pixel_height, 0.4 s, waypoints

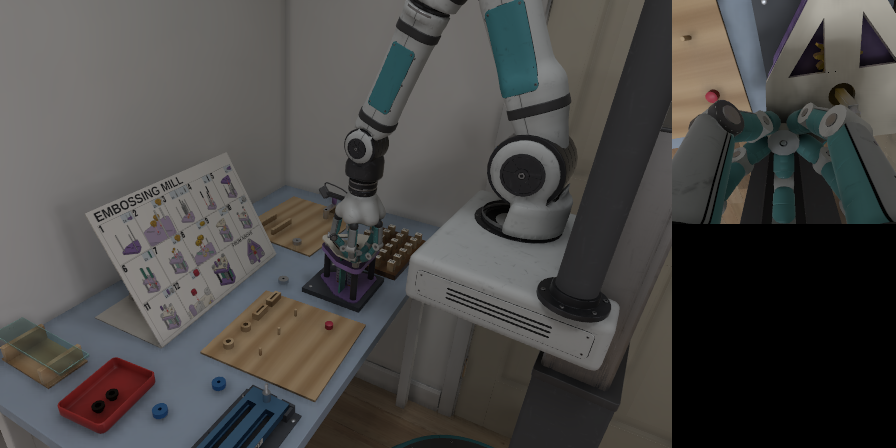R 74 545 906, -1 100 0, 100 1 -1, 20, tips 0 -19 146, 17 -6 147, 10 14 146, -11 15 146, -18 -6 146. Base. Camera 686, 2 46 89, 100 -5 0

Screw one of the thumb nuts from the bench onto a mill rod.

R356252141500525500502t500499500i501500500m500501500r500501500l499500500
